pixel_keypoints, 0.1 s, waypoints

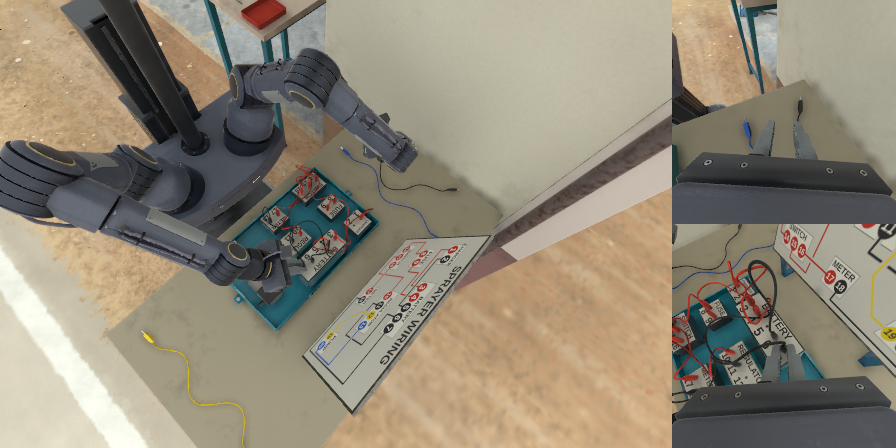R -90 108 826, 56 14 82, 30 89 -35, 9. L 113 -271 1051, -25 -42 87, 96 -24 16, 26. Base. Camera 946, 5 -38 -93

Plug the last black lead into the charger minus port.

R429561509462557506465568510 L549371548542356541529361542 B501500500
